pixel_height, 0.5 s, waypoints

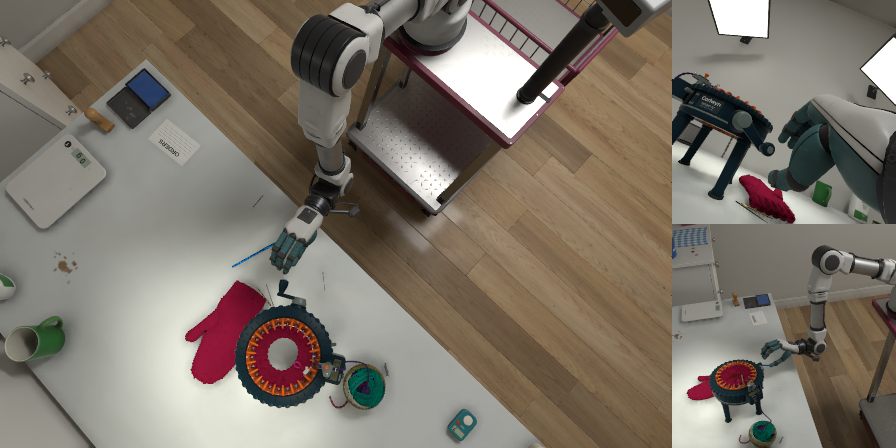R -109 948 87, -41 43 -80, -30 -90 -32, 40, tips 14 19 124, 21 74 126, 4 74 125, -12 75 122. Camera 1047, 0 98 19, 100 0 0

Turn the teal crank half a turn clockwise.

R286274101500500500489t501505500i500493500m500496500r500494500
